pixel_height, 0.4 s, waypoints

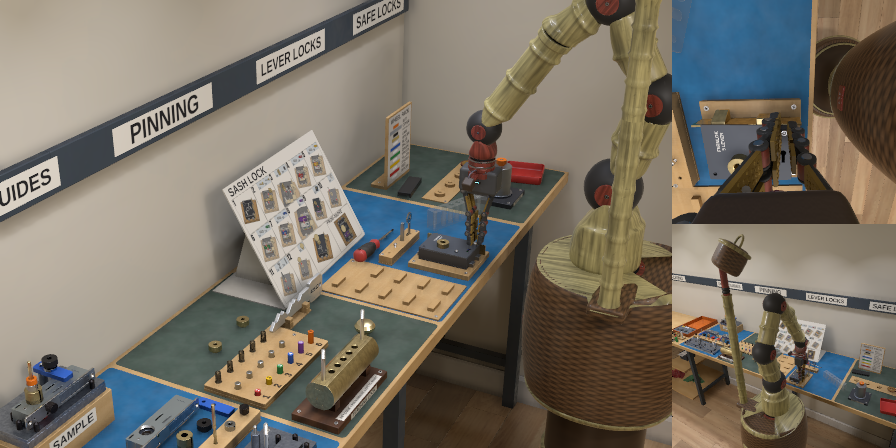R 340 1073 2185, -1 100 0, 90 0 -44, 7. Base. Camera 1137, 0 43 90, 100 0 0

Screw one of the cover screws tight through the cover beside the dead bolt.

R477236064500610500493 B500501500
